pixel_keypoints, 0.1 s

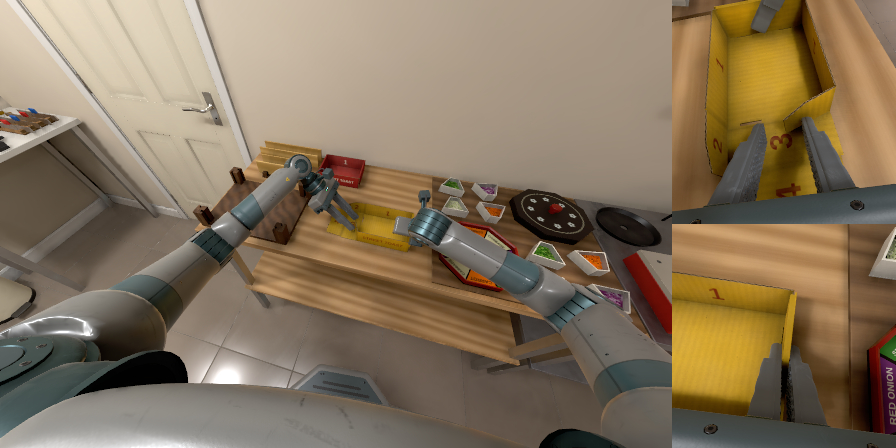R 249 28 753, 16 8 98, 96 22 -18, 6. L 57 -9 782, 67 62 40, -32 73 -60, 40. Base. Camera 626, 0 -63 -78

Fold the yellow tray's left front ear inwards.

R579508499570510498574511501 L504458505523504499529487497 B500500500
